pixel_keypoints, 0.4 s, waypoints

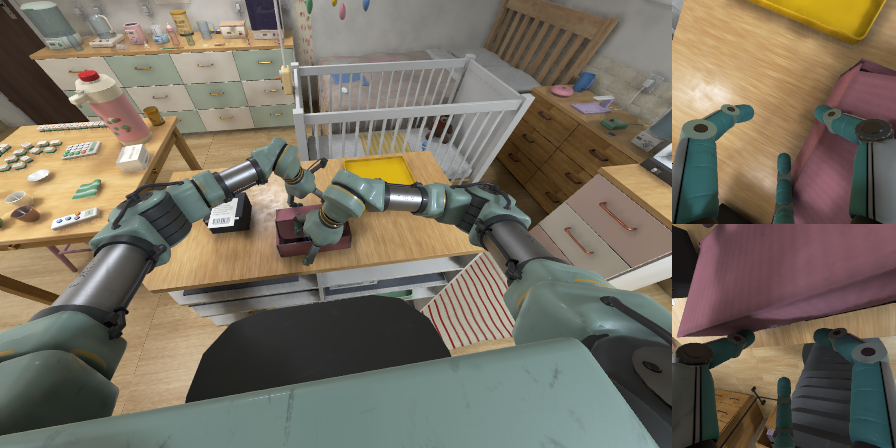R -69 54 609, -39 46 80, 70 71 -7, 76, tips 0 -46 146, 40 23 147, -40 23 147. L -84 -91 758, 20 28 94, 89 35 -30, 77, tips 0 47 147, 40 -23 147, -39 -22 146. Base. Camera 622, 0 -60 -80

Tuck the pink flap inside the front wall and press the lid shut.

R484491489460507501489544491t500497501i499500500m500500500 L461435500488467497461452502t500502500i501500500m497500500 B500500500
